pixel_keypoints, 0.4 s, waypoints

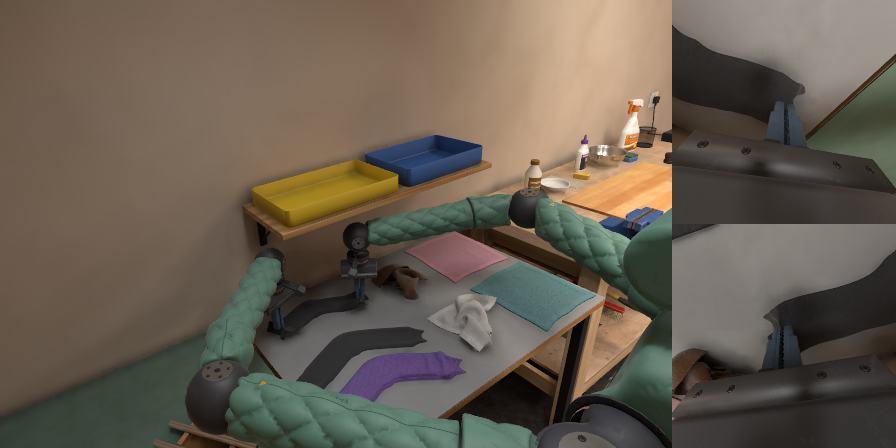R 77 225 1408, 6 90 44, -100 6 3, 3. L -170 295 1299, 5 90 44, -54 39 -74, 4. Camera 856, -6 -90 -43

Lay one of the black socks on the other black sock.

R557574400559626404555626404 L463626385465683392470679388
